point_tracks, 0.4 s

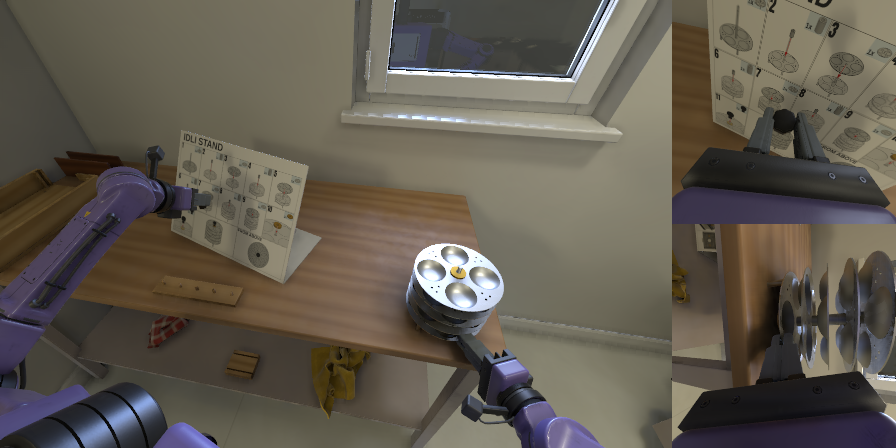R 265 238 579, -22 -37 90, -7 -92 -39, 4. L -344 -62 712, 14 -4 99, 98 12 -13, 30. Base. Head 27 41. Camera 1413, 0 -75 -66
0: (511.1, 393.6, 0.471)
1: (464.7, 344.3, 0.584)
2: (465.9, 335.4, 0.574)
10: (162.1, 195.4, 0.593)
11: (206.9, 199.2, 0.709)
12: (188.4, 197.0, 0.715)
base: (0.000, 0.000, 0.000)
head: (0.469, 0.722)

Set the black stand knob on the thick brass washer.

0: (511.3, 393.5, 0.470)
1: (464.9, 343.9, 0.583)
2: (465.9, 336.4, 0.575)
10: (196.1, 200.5, 0.553)
11: (240.9, 206.1, 0.662)
12: (234.2, 203.7, 0.669)
